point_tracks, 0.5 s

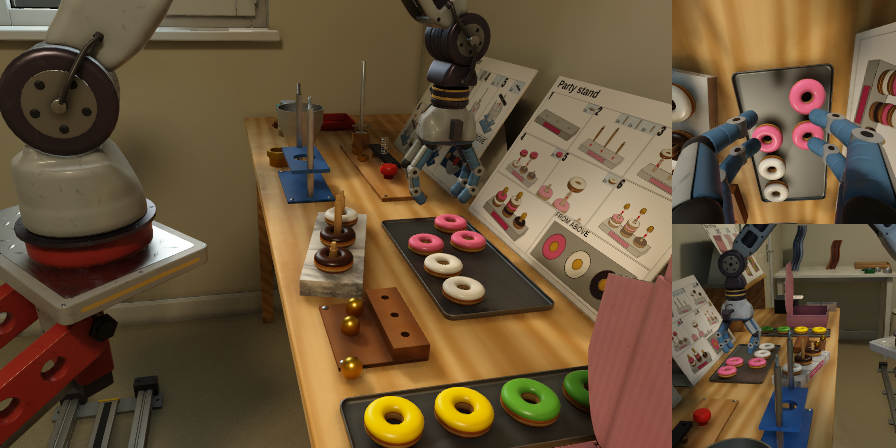R 178 -55 896, -3 91 41, 99 -3 14, 56, tips 18 -36 146, 18 36 146, -18 36 146, -18 -36 146. Base. Camera 402, 2 -91 -41
0: (446.0, 122.2, 0.847)
1: (416.7, 191.7, 0.891)
2: (459.2, 190.6, 0.902)
3: (0.018, -0.036, 0.146)
4: (0.018, 0.036, 0.146)
5: (-0.018, 0.036, 0.146)
6: (-0.018, -0.036, 0.146)
base: (0.000, 0.000, 0.000)

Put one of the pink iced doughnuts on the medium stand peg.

0: (460.8, 130.1, 0.882)
1: (432.6, 197.2, 0.924)
2: (472.5, 194.9, 0.939)
5: (-0.018, 0.035, 0.146)
6: (-0.018, -0.037, 0.146)
